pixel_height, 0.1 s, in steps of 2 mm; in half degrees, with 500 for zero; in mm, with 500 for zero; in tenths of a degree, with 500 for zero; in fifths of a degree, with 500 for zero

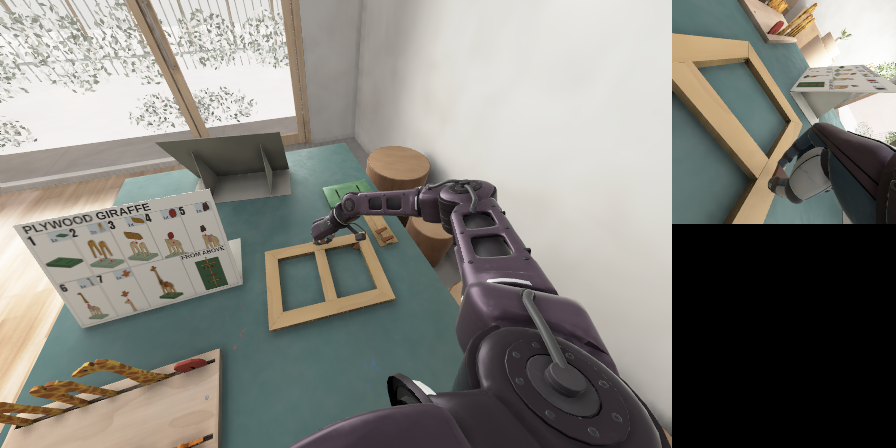R -42 582 441, -3 97 25, -96 3 -26, 6, tips 13 26 104, 13 53 105, 5 36 59, -8 34 52, -18 33 47. Base. Head -24 48. Camera 1446, 0 75 67, 100 0 0

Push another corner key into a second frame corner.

R315245432499480502494t501504499i501496498m500500501r500500500l500500501 B500500500 E501500
